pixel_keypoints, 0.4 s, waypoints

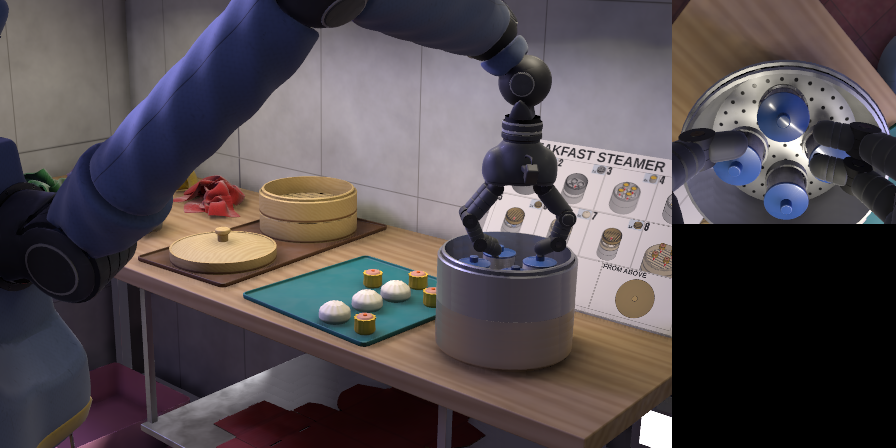R 275 44 1490, -1 96 28, -100 -1 2, 52, tips 0 -42 161, 15 32 160, -15 33 160. Base. Camera 1455, 0 -96 -28

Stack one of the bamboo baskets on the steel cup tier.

R677386518693498518651497517t500505499i500503503m500503503 B500500500
